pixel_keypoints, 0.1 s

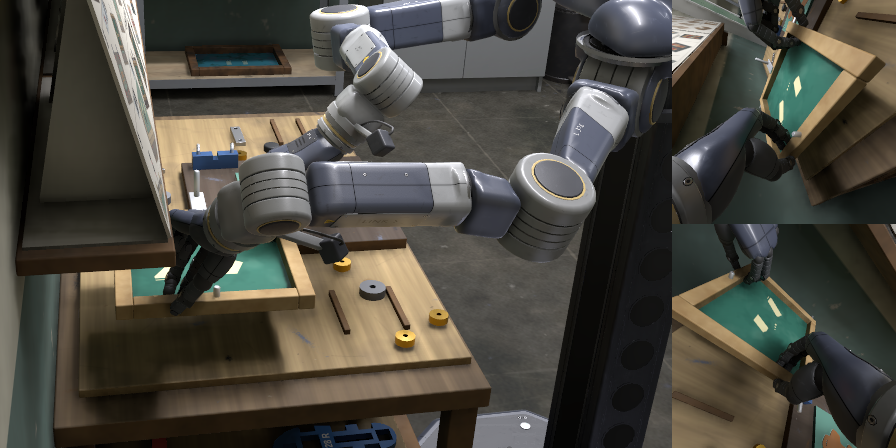R -70 6 1331, -14 87 48, -97 -2 -24, 14, tips 15 33 124, 23 61 126, 6 62 126, -10 43 56, -22 42 51. L -180 82 1154, -53 78 33, 20 49 -85, 15, tips 15 -31 124, 24 -60 125, 7 -60 126, -10 -43 56, -22 -42 51. Base. Camera 727, 5 -89 -46

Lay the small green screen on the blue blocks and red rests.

R457383499454505498439505501t503525490i498484494m499486494r500499500l501500501 L395484499344613505343599494t502481494i498510496m499511495r500500500l500500500 B500495500
